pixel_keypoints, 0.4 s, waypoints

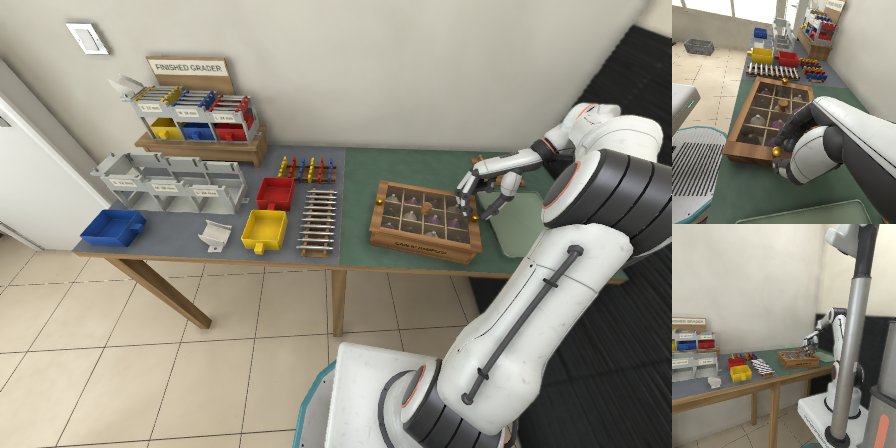R 398 -32 701, -14 86 48, -89 -32 33, 20, tips 19 45 176, 34 88 178, 9 85 172, -14 61 79, -33 59 72. Base. Camera 614, 0 -64 -77

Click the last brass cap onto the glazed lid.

R662432455647489499630479499t500500500i500500500m500507504l500500500 B500500500
